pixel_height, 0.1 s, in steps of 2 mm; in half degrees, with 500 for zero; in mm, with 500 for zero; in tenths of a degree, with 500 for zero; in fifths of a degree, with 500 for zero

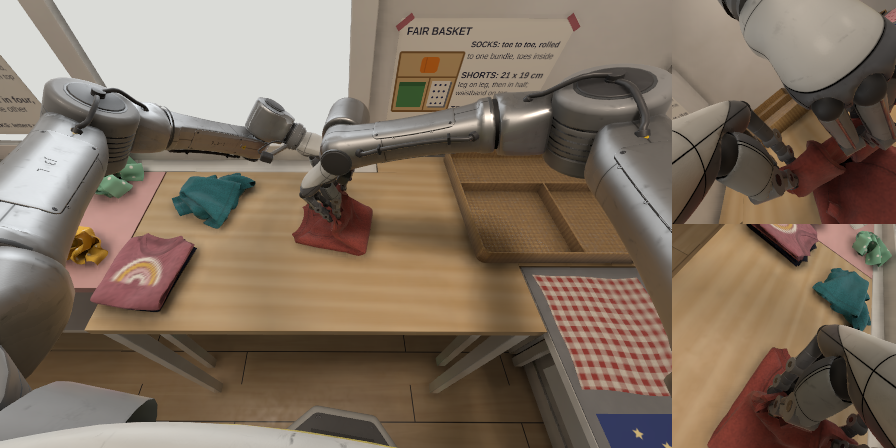R -12 536 450, 35 93 -7, -92 36 18, 1, tips 16 37 135, 26 53 135, 8 56 136, -11 51 131. L 11 536 554, 35 93 -8, -92 36 18, 1, tips 17 -41 134, 26 -60 137, 1 -57 136, -11 -50 131. Base. Head 9 52. Camera 1490, 0 79 62, 100 0 0

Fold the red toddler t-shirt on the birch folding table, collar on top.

R322217467500500496499t507548474i491475486m498484492r500500500 L332187466499500496499t506456475i493528485m505516491r500498501 B500500500
